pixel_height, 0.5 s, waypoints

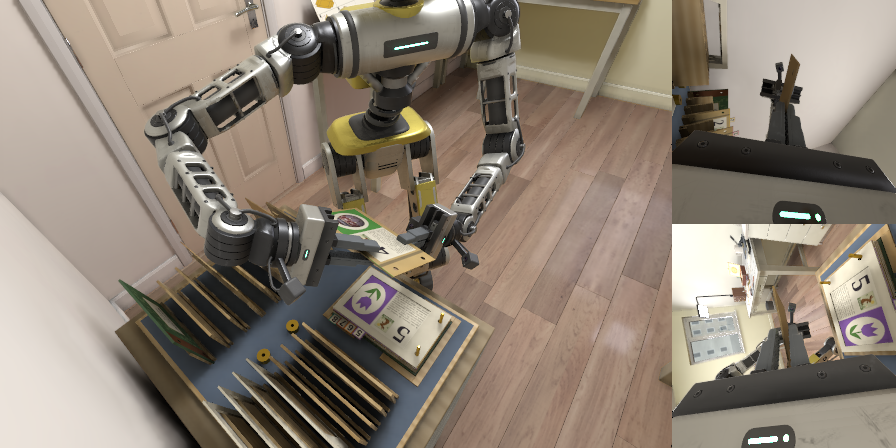R 19 423 351, 89 42 17, -35 88 -32, 15. L 85 471 411, -66 -47 -59, 35 -88 31, 1. Base. Camera 642, -5 71 70, 100 7 0

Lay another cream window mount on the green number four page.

R344250236500500500500 L404243167502499498499 B500500500
